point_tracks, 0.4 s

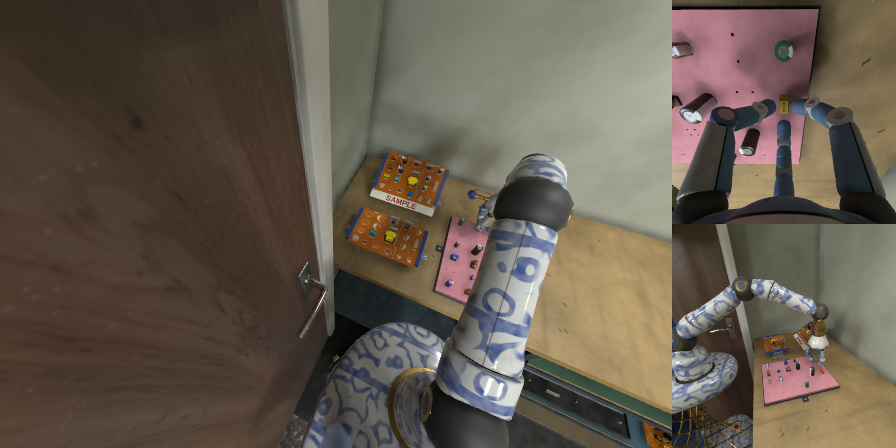R 504 8 798, -1 60 80, 83 -45 34, 22, tips 0 -19 146, 17 9 147, -16 9 147. Base. Camera 678, 0 -59 -81
0: (503.1, 201.8, 0.702)
1: (478.8, 228.1, 0.791)
2: (486.2, 222.6, 0.805)
3: (0.000, -0.019, 0.146)
4: (0.017, 0.009, 0.147)
5: (-0.016, 0.009, 0.147)
base: (0.000, 0.000, 0.000)

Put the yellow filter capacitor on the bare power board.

0: (501.3, 203.8, 0.709)
1: (477.4, 229.6, 0.798)
2: (484.9, 224.1, 0.813)
3: (0.000, -0.019, 0.147)
4: (0.017, 0.010, 0.147)
